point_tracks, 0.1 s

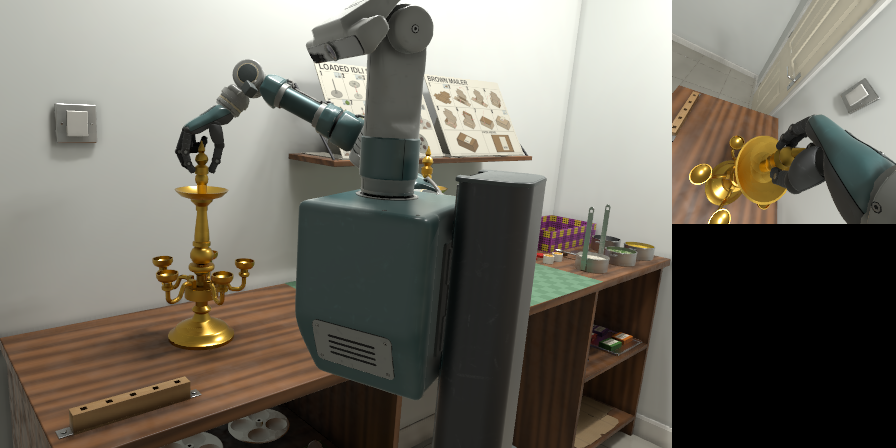R -294 -125 1189, -6 98 19, -95 0 -31, 28, tips 16 25 124, 23 67 126, 7 68 125, -10 40 66, -21 39 59. Base. Camera 534, 5 -98 -21
0: (201.2, 109.5, 1.167)
1: (211.4, 165.9, 1.197)
2: (189.0, 165.2, 1.182)
3: (0.016, 0.025, 0.124)
4: (0.023, 0.067, 0.126)
5: (0.007, 0.068, 0.125)
6: (-0.010, 0.040, 0.066)
7: (-0.021, 0.039, 0.059)
base: (0.000, 0.000, 0.000)

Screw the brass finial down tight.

0: (201.2, 109.5, 1.166)
1: (209.9, 165.6, 1.201)
2: (190.3, 165.4, 1.178)
3: (0.015, 0.023, 0.124)
4: (0.023, 0.061, 0.126)
5: (0.007, 0.063, 0.125)
